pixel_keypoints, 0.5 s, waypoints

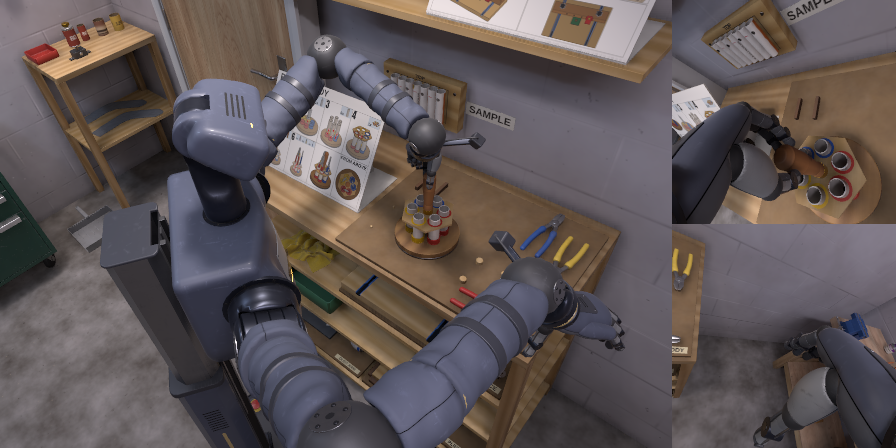R 351 178 770, 9 71 70, 96 -25 13, 96, tips 15 -12 123, 21 106 124, 4 106 125, -13 107 122, -28 104 102. L 225 -111 1202, 9 70 70, -10 71 -70, 26, tips 15 -25 125, 24 -66 126, 6 -67 126, -10 -41 66, -21 -39 59. Base. Camera 1004, -9 -71 -70

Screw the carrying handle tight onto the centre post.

R745599500 L594368500591435505592424495t501484495i499510497m500508496r500500497l501500497 B500500500
